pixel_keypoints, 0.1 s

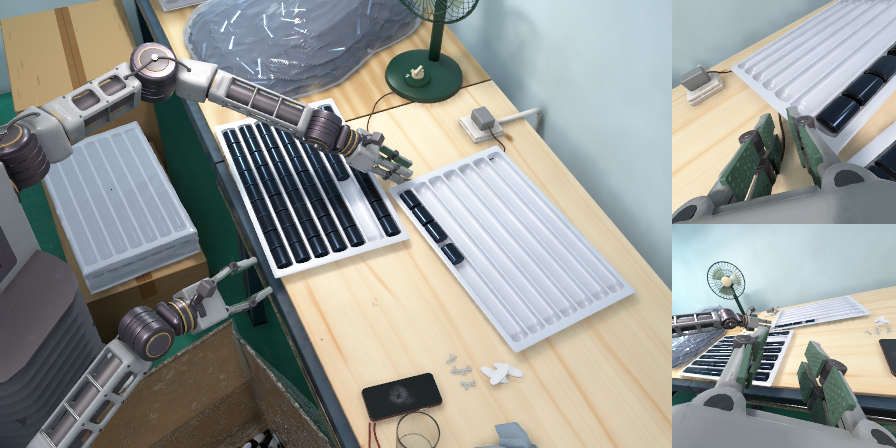R -160 107 1489, 72 -35 60, 47 88 -4, 50. L 158 -130 1912, 81 38 44, -2 78 -63, 20. Camera 1432, 1 -64 -77

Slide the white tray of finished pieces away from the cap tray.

R364622500 L532398493572437493572419493
